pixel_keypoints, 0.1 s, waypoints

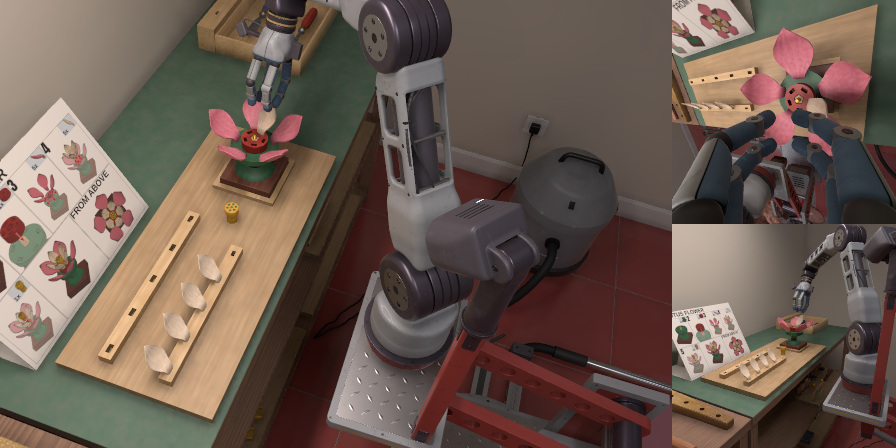R -147 -255 1347, -26 84 48, 34 -38 86, 17, tips 18 -16 147, 18 16 147, -18 17 147, -18 -17 147. Base. Camera 1147, 9 -62 -78

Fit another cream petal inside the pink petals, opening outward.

R408281470409376466409365472t500500500i500500500m500501500r500500500 B500500500
